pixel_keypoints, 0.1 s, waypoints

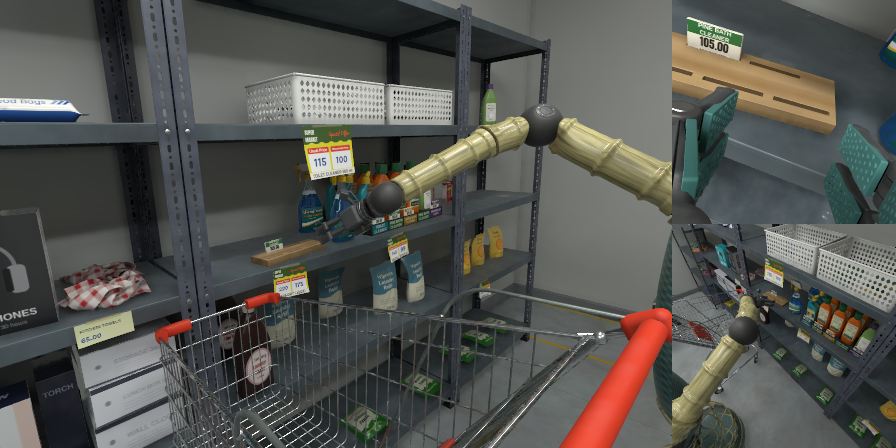R -14 25 1140, -63 40 66, 65 -18 73, 73. Base. Camera 709, -4 -98 -21

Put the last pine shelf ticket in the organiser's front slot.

R510488478473517485495507482 B500500500
